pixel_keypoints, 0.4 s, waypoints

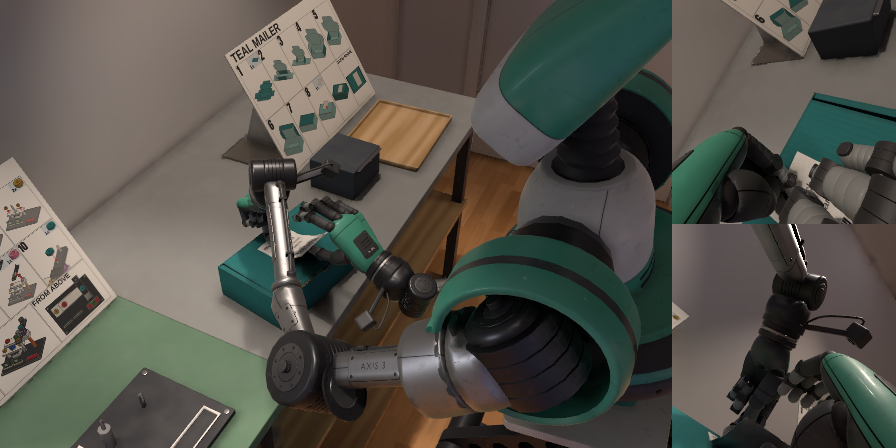R -49 16 1177, -73 -11 68, -30 -84 -45, 51, tips 15 14 123, 20 80 126, 4 80 125, -12 80 121, -28 82 110. L -111 27 1235, 5 82 57, 37 51 -77, 0, tips 15 -67 113, 22 -42 122, 5 -37 118, -10 -44 56, -22 -42 51. Base. Camera 1635, -1 -77 -64

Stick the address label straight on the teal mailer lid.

R523526499478536498466489500t500502501i500499500m500499500r500499500l500500500 L431437500440525500437516500t503491494i496510495m499502499r500500500l500500501 B500500500
